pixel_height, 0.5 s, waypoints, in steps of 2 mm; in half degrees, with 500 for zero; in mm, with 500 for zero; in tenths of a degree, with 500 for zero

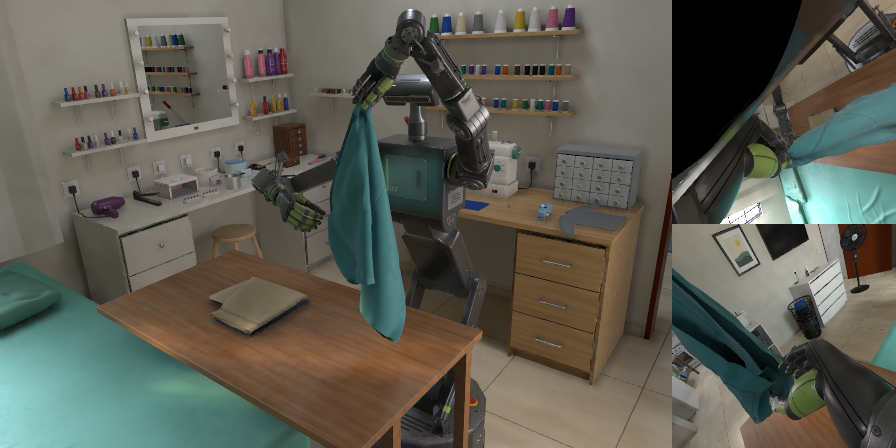R -72 482 1419, 89 43 -14, -16 0 -99, 38, tips 15 20 124, 21 74 125, 4 73 125, -13 75 122, -28 77 110. L 62 179 1355, -66 74 -14, -8 -26 -96, 0, tips 15 -45 124, 22 -53 126, 3 -48 124, -12 -46 122, -28 -49 109. Base. Camera 1644, -2 34 94, 100 5 0

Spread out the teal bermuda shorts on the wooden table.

R320215580500500500499t500500500i500499500m500500500r500500500l500500500 L363106733501500500500t507457471i496529485m502511494l500500500 B500499500
